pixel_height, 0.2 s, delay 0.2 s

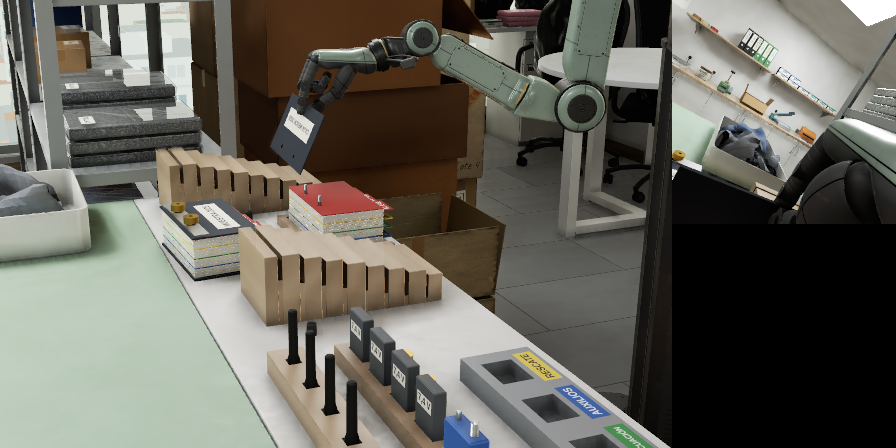R -59 360 1836, -52 84 -13, -85 -53 -4, 0, tips 19 50 148, 22 64 150, 8 54 76, -13 52 67. Base. Camera 583, 0 31 95, 100 1 0

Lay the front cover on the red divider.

R315123199489501531500t508536481i507464479m500500500r500500500 B500500500
